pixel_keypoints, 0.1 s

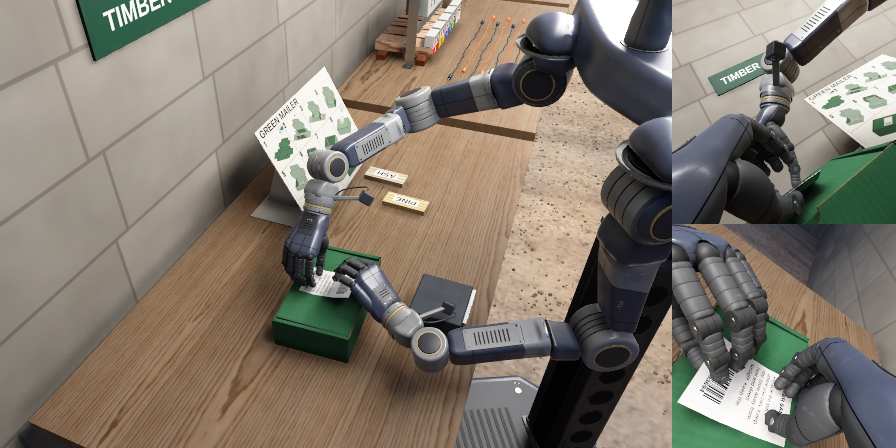R -46 111 1178, 4 81 58, -45 53 -71, 22, tips 16 29 125, 21 66 125, 4 65 126, -13 66 122, -28 68 109. L 34 114 1145, -53 -2 85, 33 92 23, 29, tips 15 -23 124, 21 -68 126, 4 -67 125, -13 -68 121, -27 -69 110. Base. Camera 1767, -1 -78 -63

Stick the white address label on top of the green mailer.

R474511504483568506473588502t498499500i500500500m501503501l500500500 L552591498520595497513568498t500498500i500500500m500500500r500501500l500501500 B500500500
